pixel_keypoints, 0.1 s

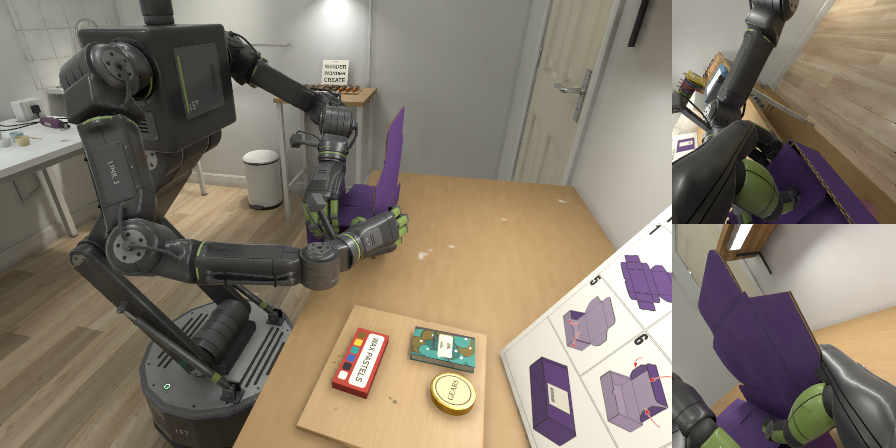R 84 -16 813, 7 -24 97, 96 -24 -13, 54, tips 17 13 125, 21 82 125, 4 82 126, -12 83 122, -28 85 109. L -22 7 835, 19 88 43, 45 -47 76, 33, tips 15 -23 124, 21 -71 125, 4 -72 125, -12 -72 122, -28 -74 109. Base. Camera 1241, -1 -88 -48

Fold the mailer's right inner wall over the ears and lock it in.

R538517505519501505557487504t483490497i500500500m500500500r500500500l500500500 L480439523495511512485524516t501496500i500504499m500501500r500507500l500506500 B500500500
